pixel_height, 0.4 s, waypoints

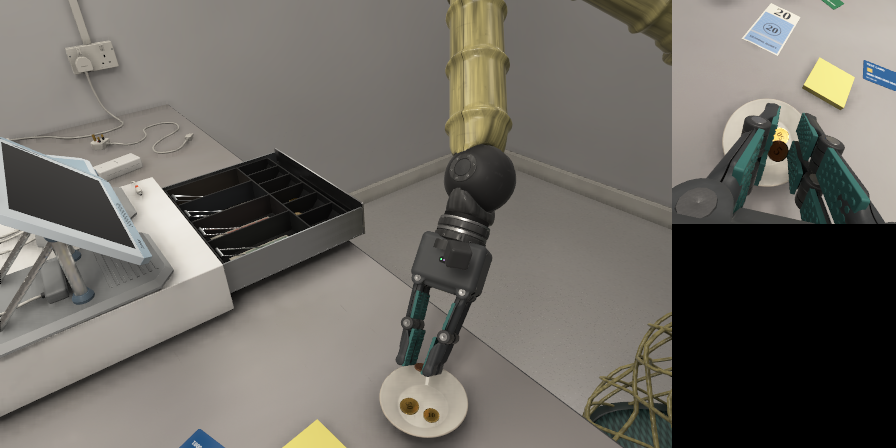R 71 447 399, -38 73 -57, -84 -2 54, 20. Camera 527, -4 53 85, 100 8 0

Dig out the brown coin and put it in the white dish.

R426366072497504500495
